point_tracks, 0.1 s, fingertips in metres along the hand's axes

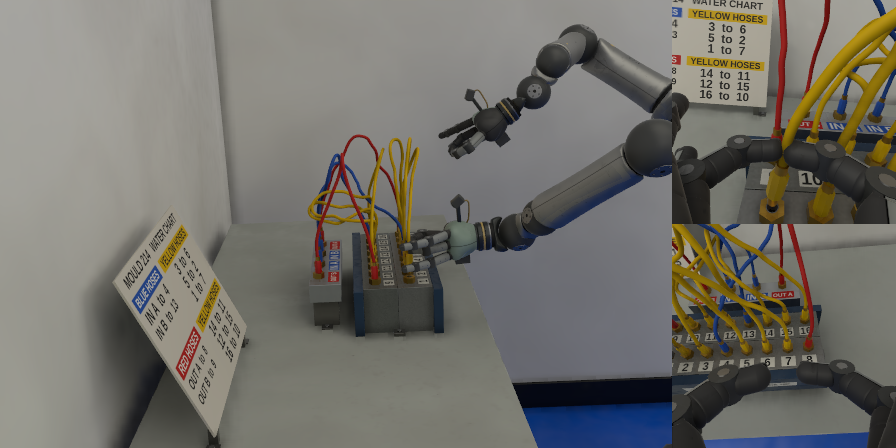R 265 -164 1876, -79 58 19, 1 -30 95, 17, tips 0 -18 129, 23 101 131, 0 16 131, -23 98 133. L 143 44 1672, -99 12 5, 2 -30 95, 0, tips 0 9 127, 23 -78 145, 0 -8 130, -23 -78 145. Base. Camera 726, -5 -95 -30
0: (491.5, 121.6, 1.853)
1: (449.9, 154.6, 1.859)
2: (447.9, 151.1, 1.894)
3 thumb: (0.000, -0.018, 0.129)
4 index: (0.023, 0.101, 0.131)
5 middle: (0.000, 0.016, 0.131)
6 ring: (-0.023, 0.098, 0.133)
10: (461.8, 237.5, 1.666)
11: (403.6, 242.6, 1.682)
12: (404.3, 245.7, 1.663)
13 thumb: (0.000, 0.009, 0.127)
14 index: (0.023, -0.078, 0.145)
15 middle: (0.000, -0.008, 0.130)
16 ring: (-0.023, -0.078, 0.145)
base: (0.000, 0.000, 0.000)

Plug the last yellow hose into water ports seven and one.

0: (491.5, 121.6, 1.853)
1: (449.9, 154.6, 1.858)
2: (447.8, 151.1, 1.894)
4 index: (0.023, 0.103, 0.129)
5 middle: (0.000, 0.017, 0.130)
6 ring: (-0.023, 0.102, 0.129)
10: (461.9, 239.0, 1.667)
11: (403.9, 244.2, 1.683)
12: (404.5, 247.3, 1.664)
13 thumb: (0.000, -0.006, 0.117)
15 middle: (0.000, 0.018, 0.109)
